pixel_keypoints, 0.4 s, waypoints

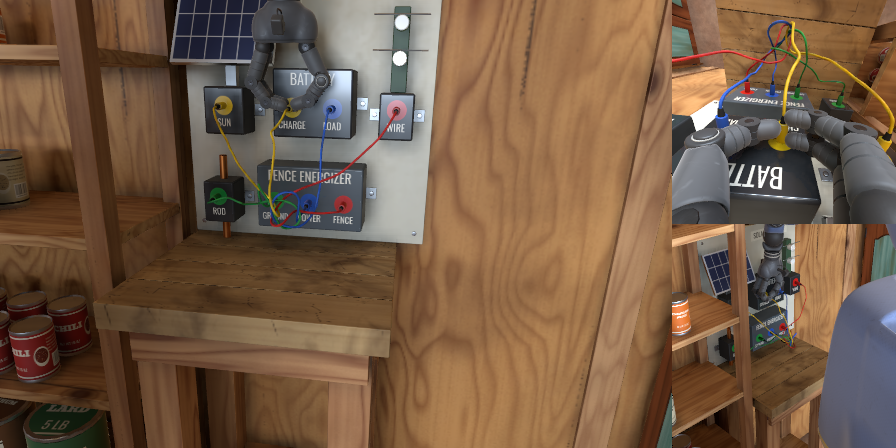R -86 -209 832, 0 91 41, -99 -4 10, 4, tips 0 -15 160, 15 9 160, -15 12 161. Camera 1093, 2 -96 -29

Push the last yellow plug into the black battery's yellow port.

R449222499459328499444328499t500496498i500508499m500506498
